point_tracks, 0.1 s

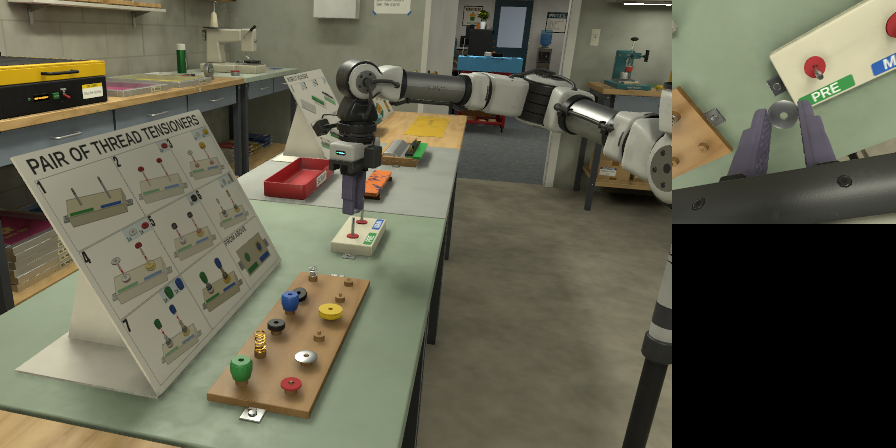R 31 -34 1047, -4 95 32, 48 -26 84, 25. Camera 399, 3 -95 -32
0: (355.1, 139.3, 1.009)
1: (346.3, 207.5, 1.028)
2: (357.6, 201.7, 1.066)

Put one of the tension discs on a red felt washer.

0: (356.1, 139.5, 1.045)
1: (348.3, 204.9, 1.067)
2: (357.7, 200.1, 1.100)
